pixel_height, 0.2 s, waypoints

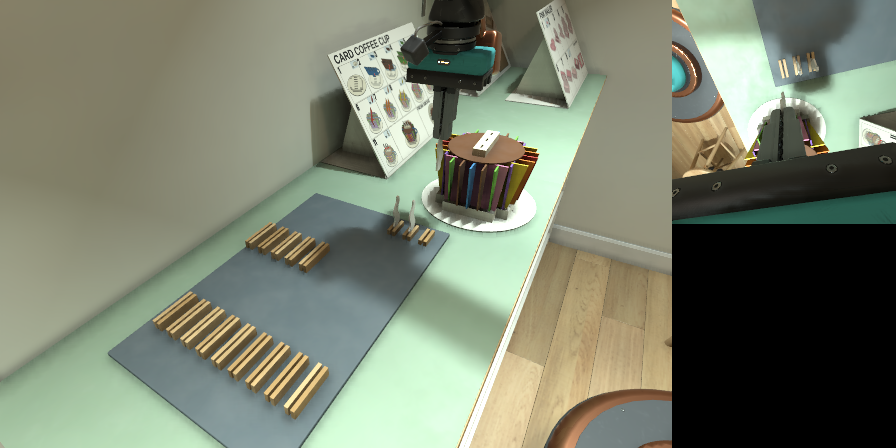R 153 249 598, 0 100 0, -83 0 55, 2. Camera 462, -3 57 82, 100 5 0

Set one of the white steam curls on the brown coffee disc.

R477101230500501500498
